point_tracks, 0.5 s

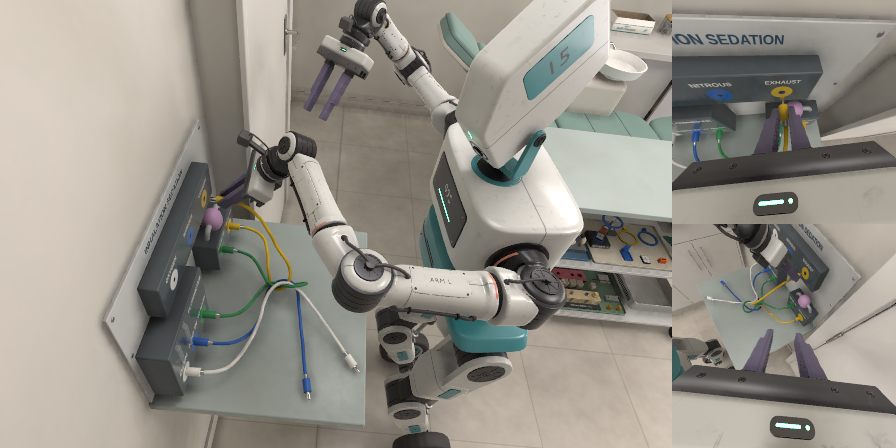R -47 -279 1091, -49 84 21, -75 -54 38, 40. L -256 -59 1031, -70 33 63, 7 -85 53, 16. Base. Camera 996, 10 -67 -74
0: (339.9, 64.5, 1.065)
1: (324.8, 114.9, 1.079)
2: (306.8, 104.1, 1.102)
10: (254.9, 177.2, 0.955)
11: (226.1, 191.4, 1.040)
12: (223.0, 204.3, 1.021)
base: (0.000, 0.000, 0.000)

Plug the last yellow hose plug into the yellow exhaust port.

0: (340.0, 64.5, 1.065)
1: (324.9, 114.9, 1.079)
2: (306.9, 104.1, 1.102)
10: (251.4, 176.8, 0.954)
11: (222.2, 193.9, 1.035)
12: (220.4, 201.1, 1.025)
